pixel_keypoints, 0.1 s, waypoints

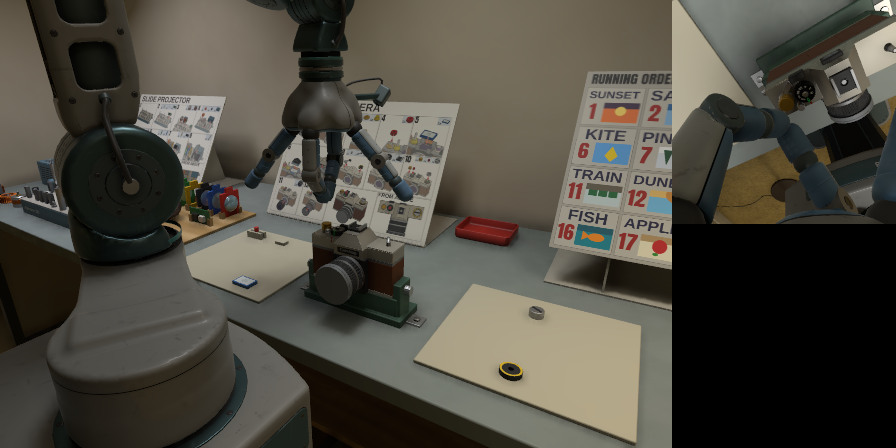R -16 -44 636, 2 93 35, -32 34 -88, 0, tips 0 -7 153, 118 0 143, 0 6 152, -119 0 142. Base. Camera 350, -3 -94 -35

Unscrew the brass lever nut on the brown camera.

R486329499491452498487458498t500504498i496500503m500493496r505500503 B500500500
